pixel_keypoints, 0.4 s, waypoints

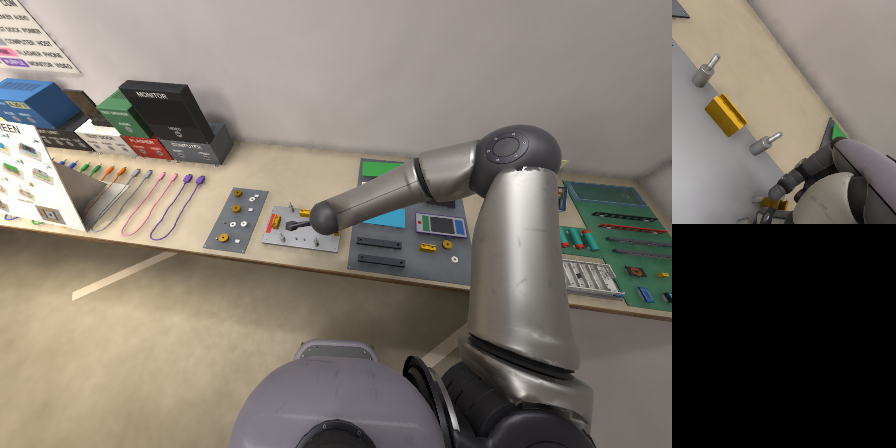R -17 -1 649, 0 53 85, 14 -84 53, 3, tips 13 27 104, 13 49 105, 6 37 62, -8 34 56. Base. Head 2 58. Camera 598, 0 -53 -85

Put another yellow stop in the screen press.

R492459499493505496494491503t500494500i500508501m500500500r500500500
